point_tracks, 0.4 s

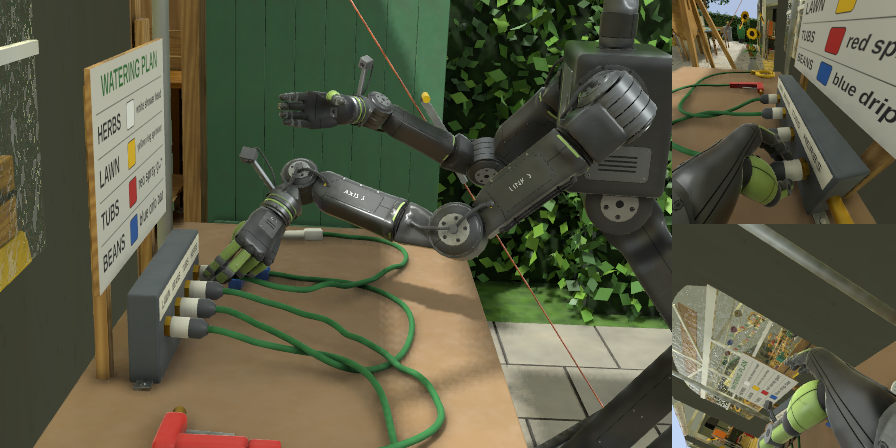R -46 -244 1831, -14 12 -98, -99 -4 13, 96, tips 15 -12 123, 21 106 124, 4 106 125, -13 107 122, -28 104 102. L -204 79 1551, -70 69 17, -5 -28 96, 21, tips 9 -28 124, 24 -62 125, 5 -65 125, -10 -43 56, -22 -42 51. Camera 600, 3 -96 -28
0: (320.9, 101.0, 1.949)
1: (340.7, 100.9, 1.823)
2: (283.0, 99.5, 1.839)
3: (0.015, -0.012, 0.123)
4: (0.021, 0.106, 0.124)
5: (0.004, 0.106, 0.125)
6: (-0.013, 0.107, 0.122)
7: (-0.028, 0.104, 0.102)
10: (262.8, 220.8, 1.530)
11: (214.5, 266.3, 1.570)
12: (212.5, 274.2, 1.531)
13: (0.009, -0.028, 0.124)
14: (0.024, -0.062, 0.125)
15: (0.005, -0.065, 0.125)
16: (-0.010, -0.043, 0.056)
17: (-0.022, -0.042, 0.051)

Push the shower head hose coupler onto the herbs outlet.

0: (320.2, 101.4, 1.950)
1: (340.0, 101.2, 1.824)
2: (282.3, 99.9, 1.840)
10: (255.9, 220.7, 1.531)
11: (207.0, 267.2, 1.564)
12: (205.6, 271.9, 1.541)
13: (0.018, -0.065, 0.108)
14: (0.021, -0.045, 0.118)
15: (0.005, -0.046, 0.117)
16: (-0.011, -0.043, 0.056)
17: (-0.021, -0.041, 0.051)
